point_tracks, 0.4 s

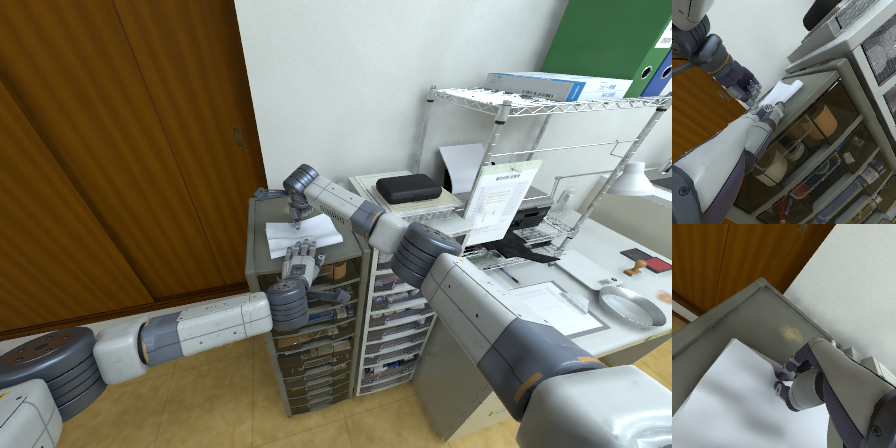R -121 3 780, 0 81 59, -25 -57 78, 0, tips 16 40 122, 17 53 123, 7 44 70, -10 41 61, -21 39 55. L -74 154 670, 0 50 87, 1 87 -50, 31, tips 55 -104 75, 27 -145 95, 4 -155 100, -18 -146 96, -40 -124 84. Base. Head -15 36. Camera 1522, 0 -81 -59
0: (293.2, 190.6, 0.709)
1: (297.4, 225.8, 0.772)
2: (296.6, 222.2, 0.787)
3: (0.016, 0.040, 0.122)
4: (0.017, 0.053, 0.123)
5: (0.007, 0.044, 0.070)
6: (-0.010, 0.041, 0.061)
7: (-0.021, 0.039, 0.055)
10: (303.2, 263.5, 0.566)
11: (307.7, 288.3, 0.657)
12: (308.6, 270.0, 0.683)
13: (0.055, -0.104, 0.075)
14: (0.027, -0.145, 0.095)
15: (0.004, -0.155, 0.100)
16: (-0.018, -0.146, 0.096)
17: (-0.040, -0.124, 0.084)
base: (0.000, 0.000, 0.000)
head: (-0.262, 0.627)

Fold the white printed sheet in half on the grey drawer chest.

0: (293.4, 191.8, 0.713)
1: (297.6, 226.8, 0.775)
2: (296.8, 223.2, 0.791)
3: (0.015, 0.037, 0.123)
4: (0.016, 0.055, 0.124)
5: (0.007, 0.044, 0.065)
6: (-0.010, 0.041, 0.058)
7: (-0.021, 0.040, 0.053)
10: (303.5, 267.7, 0.574)
11: (308.0, 291.7, 0.665)
12: (308.8, 274.1, 0.690)
13: (0.056, -0.104, 0.075)
14: (0.026, -0.143, 0.098)
15: (0.005, -0.153, 0.103)
16: (-0.018, -0.145, 0.097)
17: (-0.041, -0.125, 0.083)
head: (-0.265, 0.626)
